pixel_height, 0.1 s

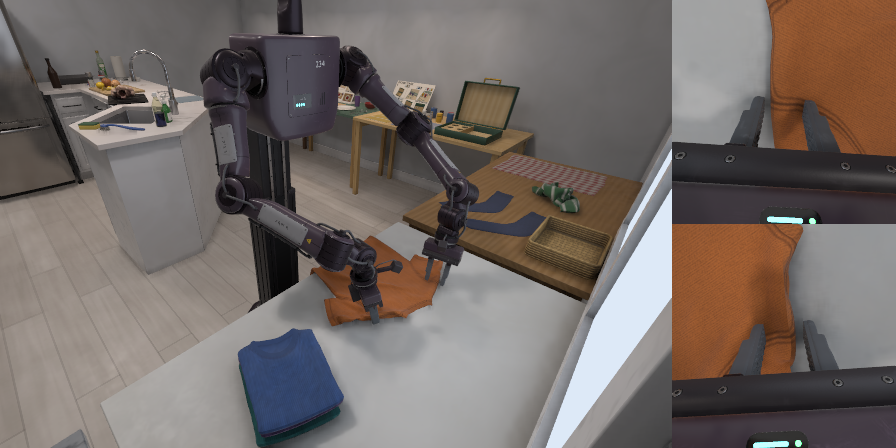R 117 669 651, 24 97 4, 21 -1 -98, 38. L 329 670 804, -11 98 -18, -85 0 52, 38. Base. Camera 691, 1 51 86, 100 -2 0

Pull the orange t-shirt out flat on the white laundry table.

R372314015 L434280014500500500500 B500500500
